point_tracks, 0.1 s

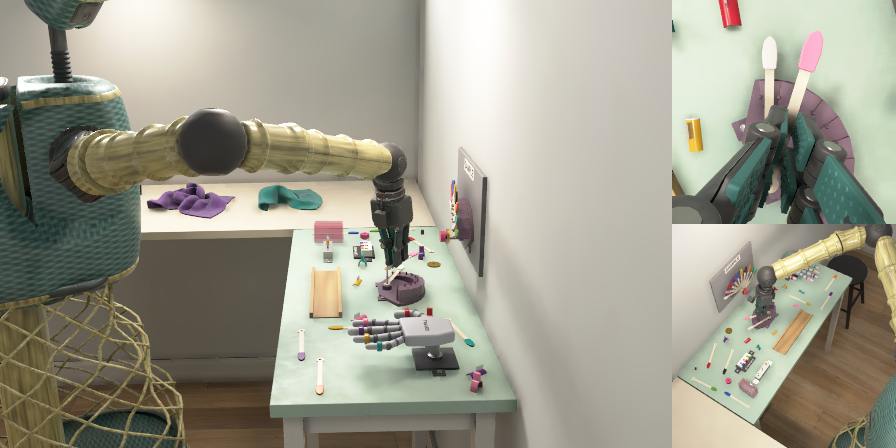R 140 72 1720, 13 89 43, 80 17 -58, 8. Camera 677, -2 -95 -31
0: (390.7, 207.5, 1.668)
1: (390.7, 253.3, 1.728)
2: (400.8, 255.6, 1.712)

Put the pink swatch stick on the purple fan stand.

0: (390.2, 209.0, 1.669)
1: (390.5, 254.8, 1.729)
2: (399.7, 257.0, 1.714)
